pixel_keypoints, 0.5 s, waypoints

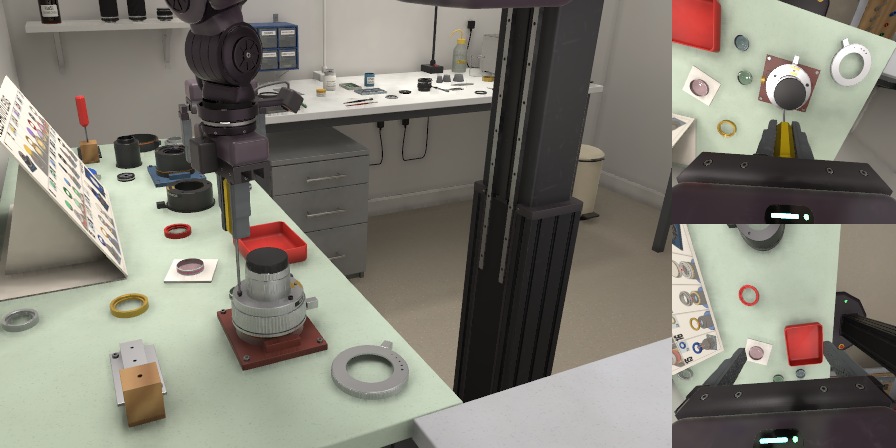R -189 -125 1020, -1 92 40, 91 -15 38, 110. L -125 0 744, -1 92 40, 56 34 -76, 20. Base. Camera 471, 1 -92 -40

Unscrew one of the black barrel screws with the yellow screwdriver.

R385284500 L393345494402492504396484484 B500500500
